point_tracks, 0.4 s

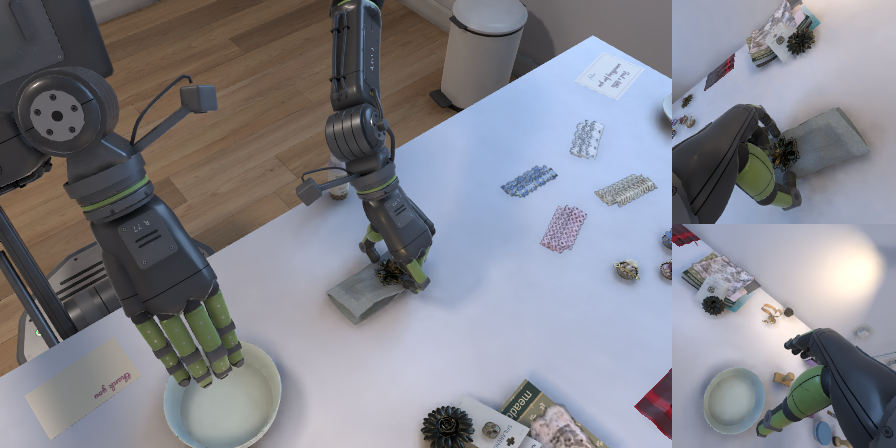R -134 89 575, 0 62 78, 61 62 -49, 96, tips 15 -12 123, 21 106 124, 4 106 125, -13 107 122, -28 104 102. L 80 75 870, -4 65 76, -69 -56 45, 32, tips 15 -15 108, 16 -79 109, 6 -44 72, -10 -41 64, -22 -39 56. Camera 1484, -1 -62 -78
0: (169.6, 240.8, 0.481)
1: (168.7, 275.2, 0.604)
2: (228.3, 358.6, 0.547)
3: (0.015, -0.012, 0.123)
4: (0.021, 0.106, 0.124)
5: (0.004, 0.106, 0.125)
6: (-0.013, 0.107, 0.122)
7: (-0.028, 0.104, 0.102)
10: (399.3, 220.2, 0.779)
11: (376.8, 263.6, 0.882)
12: (402.7, 284.8, 0.858)
13: (0.015, -0.015, 0.108)
14: (0.016, -0.079, 0.109)
15: (0.006, -0.044, 0.072)
16: (-0.010, -0.041, 0.064)
17: (-0.022, -0.039, 0.056)

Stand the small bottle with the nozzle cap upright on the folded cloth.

0: (169.4, 241.2, 0.481)
1: (168.7, 275.6, 0.604)
2: (228.3, 358.9, 0.547)
10: (400.2, 214.9, 0.771)
11: (377.0, 259.1, 0.873)
12: (403.9, 281.0, 0.849)
13: (0.015, -0.013, 0.110)
14: (0.016, -0.081, 0.111)
15: (0.006, -0.043, 0.074)
16: (-0.010, -0.041, 0.065)
17: (-0.021, -0.039, 0.059)
